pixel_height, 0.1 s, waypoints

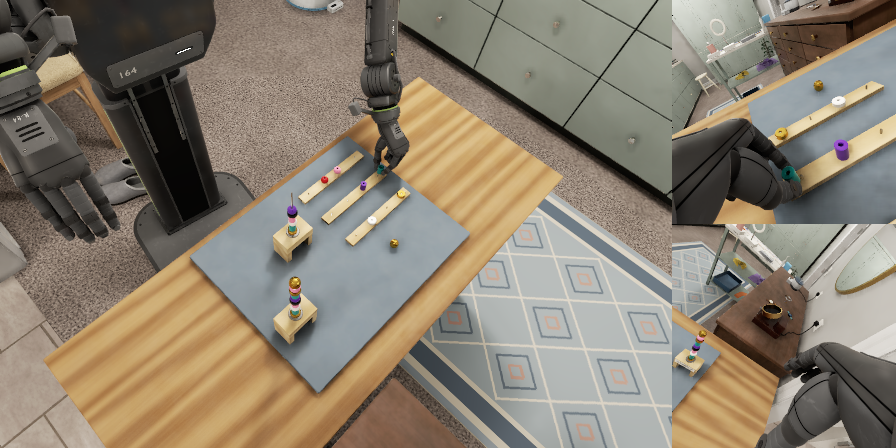R -247 444 282, 0 100 0, 61 0 -79, 81, tips 13 -10 103, 18 89 104, 3 90 105, -11 90 102, -24 88 86. L 169 852 643, -22 95 -22, -72 0 70, 2, tips 13 -28 105, 14 -49 106, 6 -37 54, -8 -34 49, -18 -34 44. Base. Camera 892, 6 87 50, 100 -7 0

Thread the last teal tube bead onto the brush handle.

R089193448500500500500 L363166117500501500498t501491497i502509496m500499499r500499499l500500500 B500500500
